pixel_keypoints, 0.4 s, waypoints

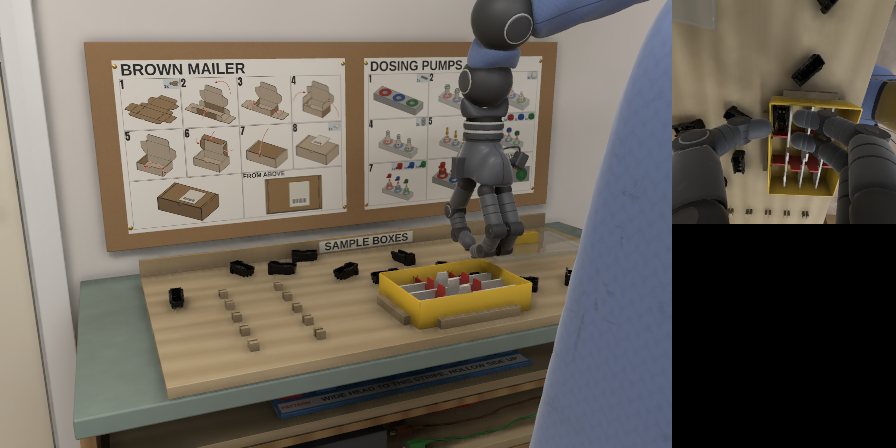R 224 44 977, 1 97 24, 36 22 -91, 23, tips 0 -26 159, 15 20 161, -15 19 160. Base. Camera 364, -1 -97 -25

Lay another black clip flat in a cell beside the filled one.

R675419506657525508683536502t500496500i500508500m500508500 B500500500
